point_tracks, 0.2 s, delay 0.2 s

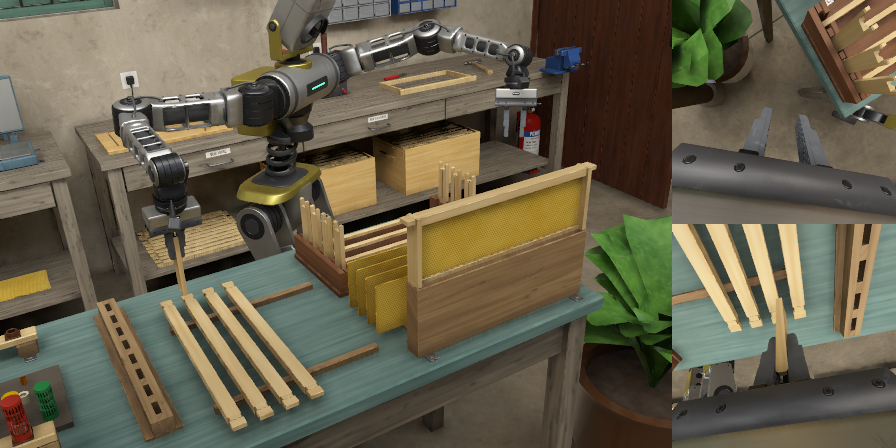R -348 61 1406, -5 81 58, -87 25 -43, 10. L 497 -254 1805, -2 99 15, -96 -6 28, 30. Base. Camera 801, -6 -90 -42
0: (170.2, 205.7, 1.336)
1: (182.0, 249.4, 1.413)
2: (168.8, 253.1, 1.400)
10: (515.6, 88.2, 1.787)
11: (503.6, 131.7, 1.812)
12: (522.2, 132.2, 1.798)
base: (0.000, 0.000, 0.000)

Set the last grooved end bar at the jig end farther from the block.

0: (219.6, 195.9, 1.332)
1: (224.5, 241.3, 1.405)
2: (216.5, 244.4, 1.393)
10: (515.7, 88.1, 1.787)
11: (503.6, 131.7, 1.812)
12: (522.3, 132.1, 1.798)
